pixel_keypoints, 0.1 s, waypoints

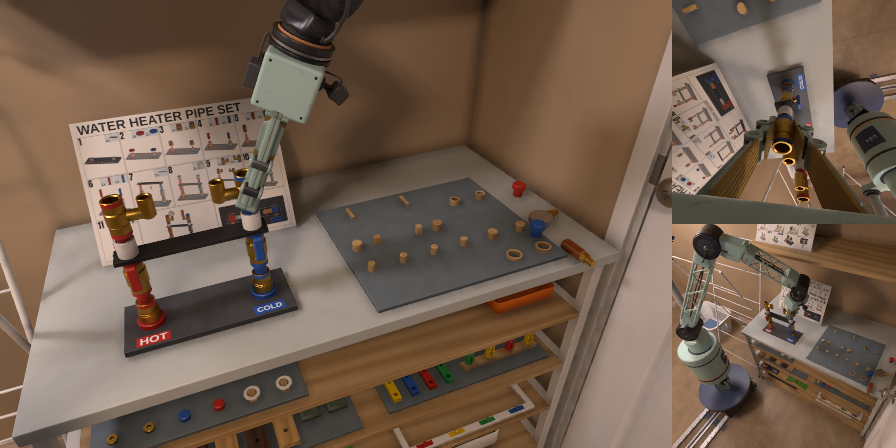R -138 -55 797, -37 77 53, -3 56 -83, 31. Base. Camera 623, -4 -83 -55

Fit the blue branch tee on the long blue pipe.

R437351497417437493413455503 B500500500
